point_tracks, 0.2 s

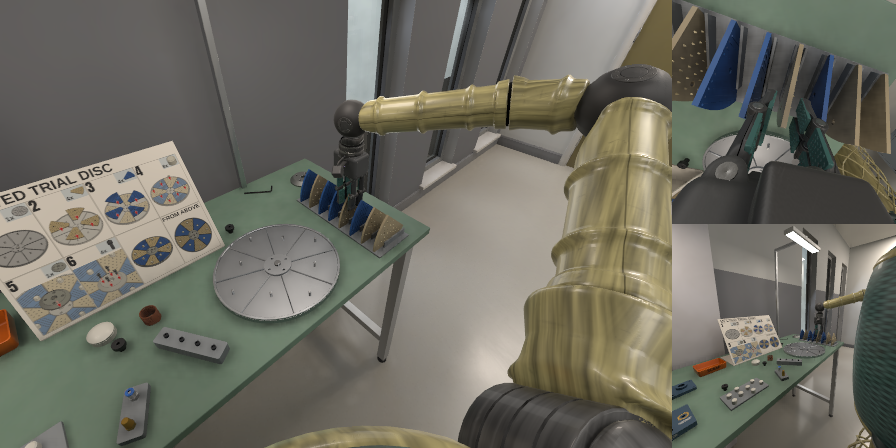R 40 -74 880, 1 76 65, 69 47 -55, 30. Base. Head -31 41. Camera 613, 0 -76 -65
0: (350.0, 159.9, 0.801)
1: (342.7, 193.6, 0.894)
2: (355.2, 201.0, 0.866)
base: (0.000, 0.000, 0.000)
head: (-0.543, 0.712)

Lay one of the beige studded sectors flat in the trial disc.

0: (350.4, 160.1, 0.801)
1: (346.5, 196.0, 0.885)
2: (351.5, 199.0, 0.874)
